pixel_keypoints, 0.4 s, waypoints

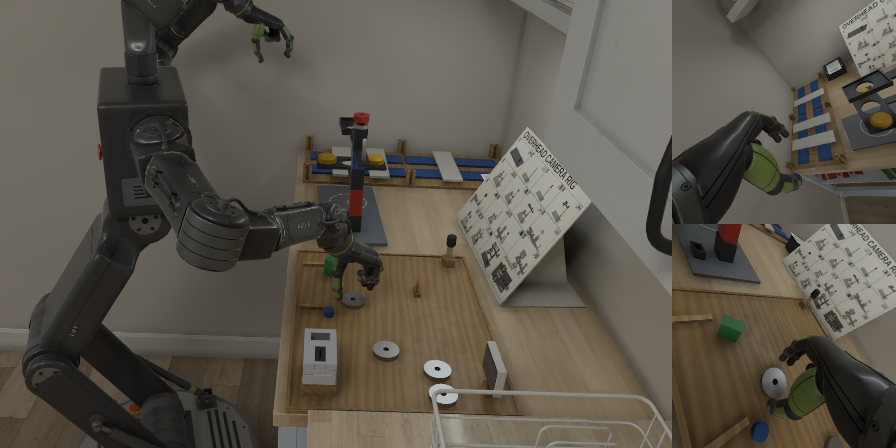R 37 134 1359, -5 89 46, 79 -24 57, 62, tips 15 9 124, 24 85 126, 7 86 125, -10 40 66, -21 40 59. L -169 -459 1776, 11 85 52, -93 27 -26, 60, tips 15 -10 124, 24 -84 126, 6 -85 126, -10 -40 66, -21 -39 59. Base. Camera 1667, 5 -89 -46

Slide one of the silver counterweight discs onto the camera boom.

R521535509500619507532600510t500500500i500500500m500500500l500500500 L430180500424251501450242499t500500500i500500500m500499500r500500500l500500499 B500500500
